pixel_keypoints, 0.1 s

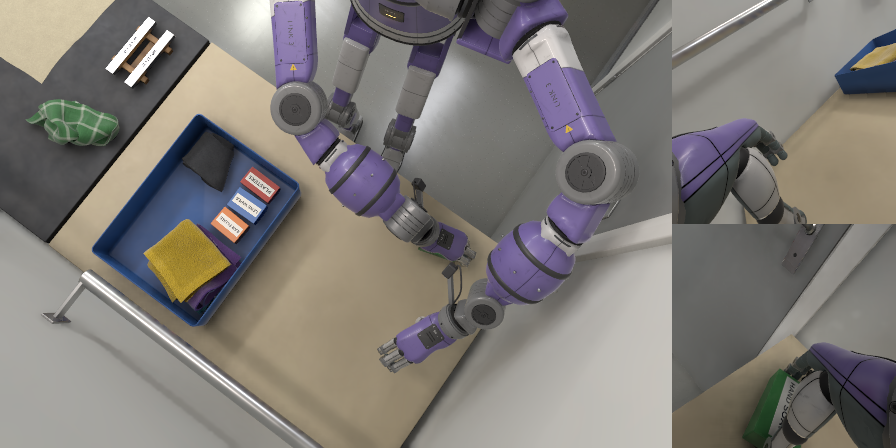R 237 41 1285, 0 15 99, 94 34 -5, 96, tips 15 -12 123, 21 104 125, 4 106 126, -13 107 122. L 128 233 1153, -21 28 93, 80 -50 33, 66, tips 15 -6 124, 21 -87 125, 4 -87 125, -13 -87 122. Base. Camera 1302, 0 -15 -99

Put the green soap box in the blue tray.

R615516500581514500628538500t500506502i500495501m500495500r500495500 L583663500580654501545692499t500501500i500500500r500500500 B500500500
